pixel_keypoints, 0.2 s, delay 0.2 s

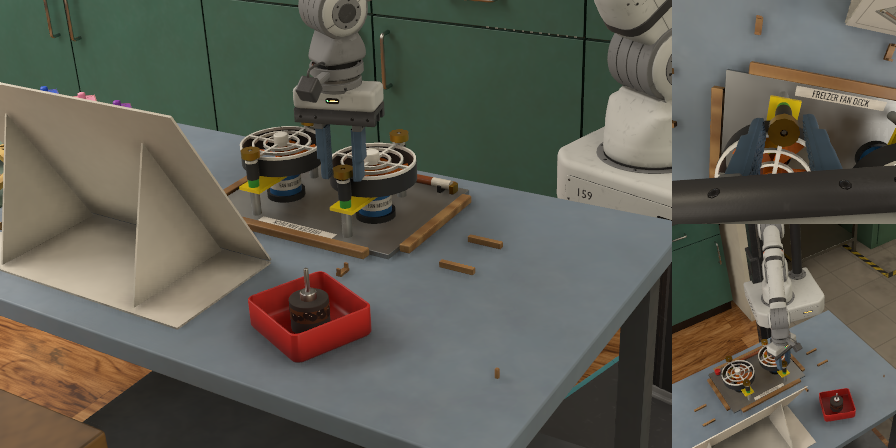R 9 -73 1482, 6 90 44, -95 -9 31, 34. Base. Camera 699, -7 -89 -44

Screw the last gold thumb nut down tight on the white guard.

R501292500523410514489426486 B500500500
